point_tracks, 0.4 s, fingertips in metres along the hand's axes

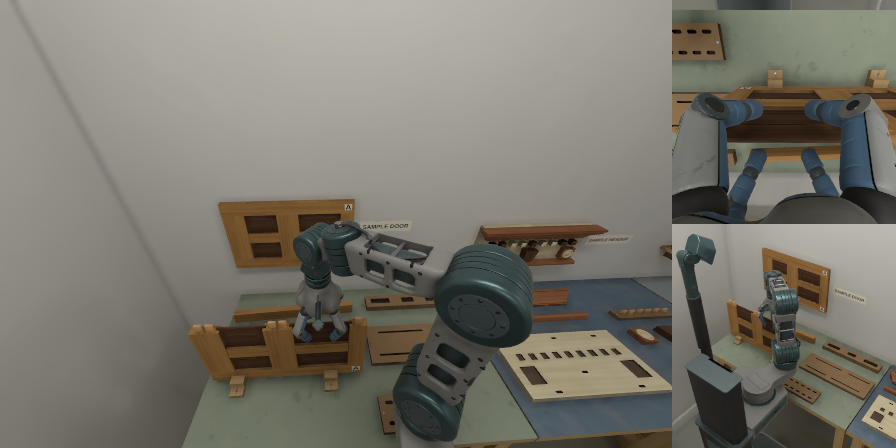R -41 264 591, 0 86 52, -75 -34 57, 72, tips 0 -46 157, 45 0 157, 0 45 157, -45 0 157. Base. Camera 781, 0 -86 -52
0: (317.8, 291.2, 0.529)
1: (332.6, 333.8, 0.565)
2: (307.8, 313.0, 0.617)
3 thumb: (0.000, -0.046, 0.157)
4 index: (0.045, 0.000, 0.157)
5 middle: (0.000, 0.045, 0.157)
6 ring: (-0.045, 0.000, 0.157)
base: (0.000, 0.000, 0.000)

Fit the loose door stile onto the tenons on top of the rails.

0: (316.7, 278.1, 0.510)
1: (332.7, 322.0, 0.548)
2: (305.9, 303.4, 0.595)
3 thumb: (0.000, -0.045, 0.157)
